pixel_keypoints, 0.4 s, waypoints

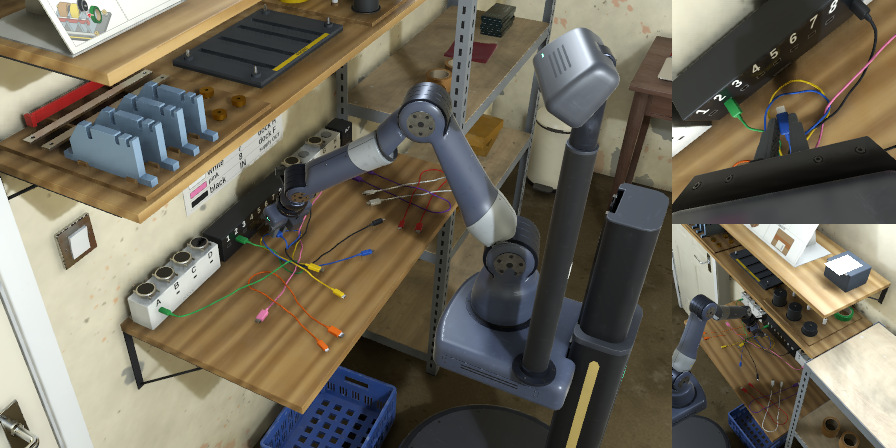R -144 15 1813, -29 47 83, 78 -39 49, 16. Base. Camera 2085, -1 -80 -60

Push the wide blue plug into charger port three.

R439469513421514507426508504 B500500500
